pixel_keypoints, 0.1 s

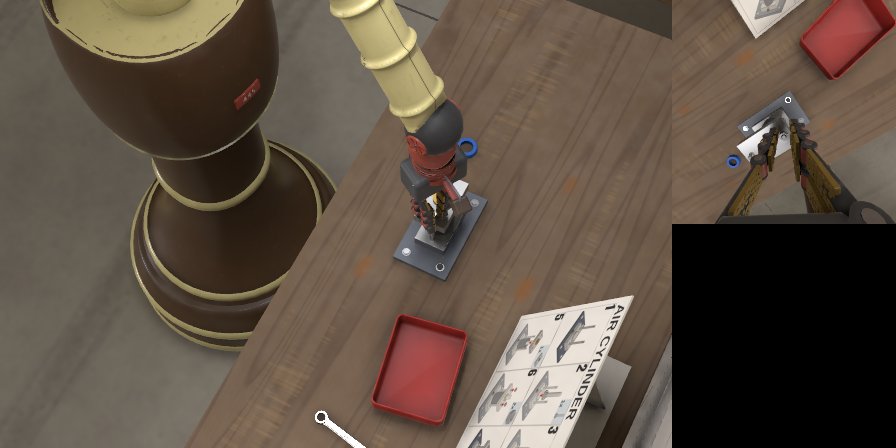R 157 -18 1802, 8 43 90, -86 48 -15, 18. Camera 1767, -8 -43 -90

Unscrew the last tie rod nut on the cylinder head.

R594432500609481498580485503
